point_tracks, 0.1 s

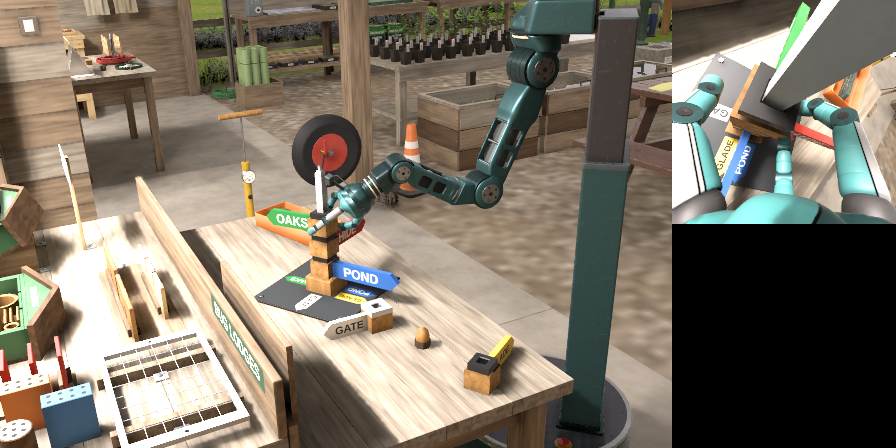R -15 -10 1869, -58 47 67, 58 -35 74, 69, tips 0 -82 152, 20 11 152, -20 12 152. Base. Camera 892, -5 -93 -38
0: (356.1, 197.6, 1.789)
1: (319.7, 225.2, 1.837)
2: (338.9, 213.9, 1.902)
3: (0.000, -0.082, 0.152)
4: (0.020, 0.011, 0.152)
5: (-0.020, 0.012, 0.152)
base: (0.000, 0.000, 0.000)

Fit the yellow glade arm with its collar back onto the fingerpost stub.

0: (356.1, 197.6, 1.789)
1: (320.2, 224.9, 1.838)
2: (338.5, 214.3, 1.900)
3: (0.000, -0.080, 0.152)
4: (0.019, 0.011, 0.152)
5: (-0.016, 0.009, 0.153)
